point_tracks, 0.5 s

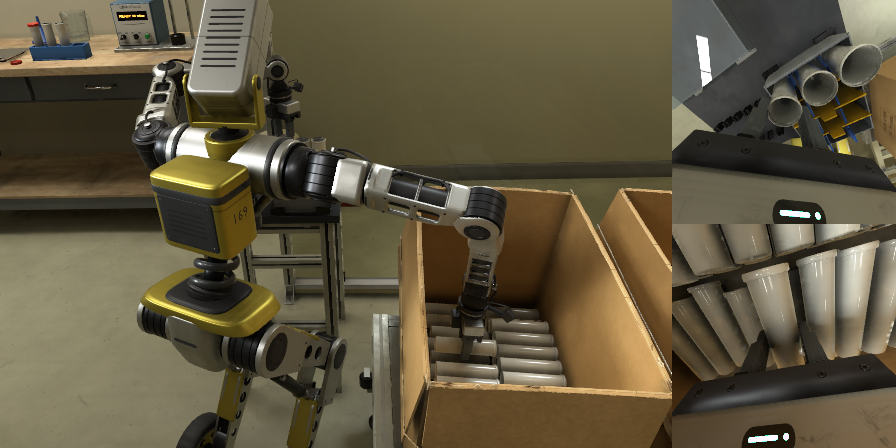R 320 309 1372, -3 84 55, -7 54 -84, 41. L -149 -249 1609, 6 86 51, 68 34 -65, 41. Base. Camera 1483, -4 -86 -51
0: (470.5, 310.6, 1.307)
1: (461.2, 337.6, 1.398)
2: (464.4, 355.5, 1.347)
10: (279.8, 98.6, 1.548)
11: (290.7, 140.9, 1.589)
12: (277.8, 135.9, 1.629)
base: (0.000, 0.000, 0.000)

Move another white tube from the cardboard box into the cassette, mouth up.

0: (482.3, 267.9, 1.218)
1: (470.6, 300.2, 1.307)
2: (477.9, 314.4, 1.268)
10: (280.2, 102.5, 1.553)
11: (292.7, 145.2, 1.590)
12: (276.7, 138.8, 1.640)
